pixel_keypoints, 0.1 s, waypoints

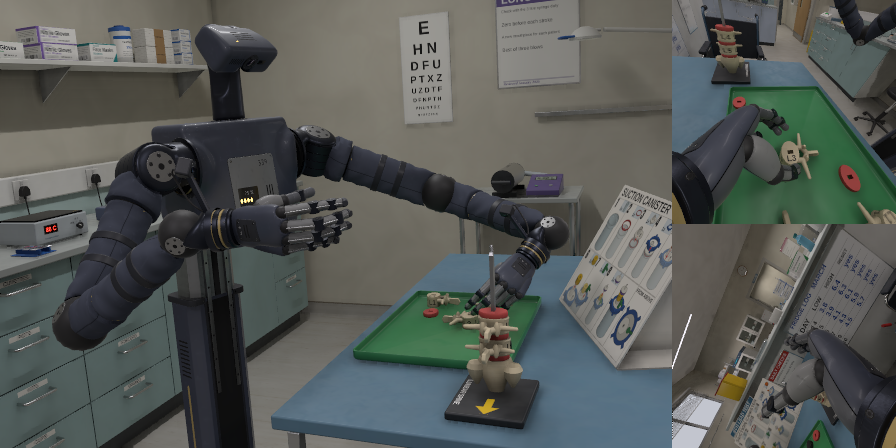R -18 -36 1018, 88 -30 35, 43 21 -88, 96, tips 15 -12 123, 21 106 124, 4 106 125, -13 107 122, -28 104 102. L 296 165 1456, -60 70 38, 35 -19 92, 57, tips 15 -10 124, 24 -82 126, 6 -83 125, -10 -40 66, -22 -40 59. Camera 492, -7 -98 -17

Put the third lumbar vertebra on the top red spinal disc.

R412500500 L673571507636619508630637504i500500500m500500500r501500500l500500500
